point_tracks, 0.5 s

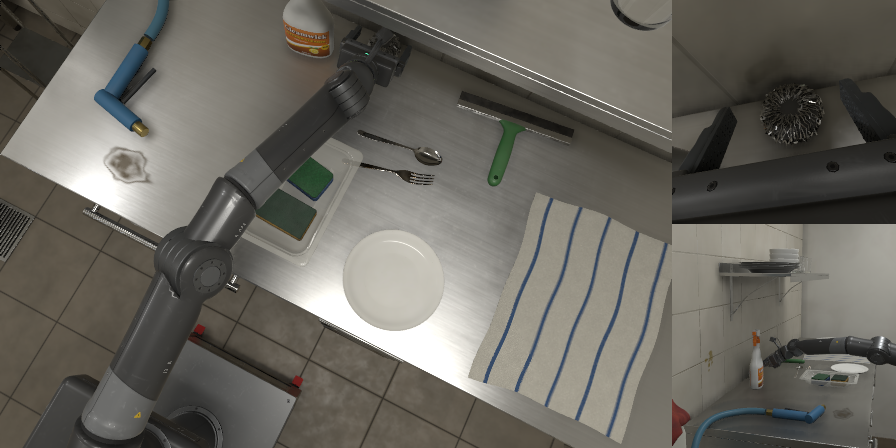R 98 -384 1074, 36 -67 65, 91 40 -10, 104. Camera 1014, 0 -23 -97
0: (362.7, 67.6, 0.996)
1: (354.5, 30.3, 1.080)
2: (408.6, 51.9, 1.068)

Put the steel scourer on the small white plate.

0: (363.8, 72.2, 1.032)
1: (355.7, 35.6, 1.116)
2: (408.2, 56.5, 1.103)
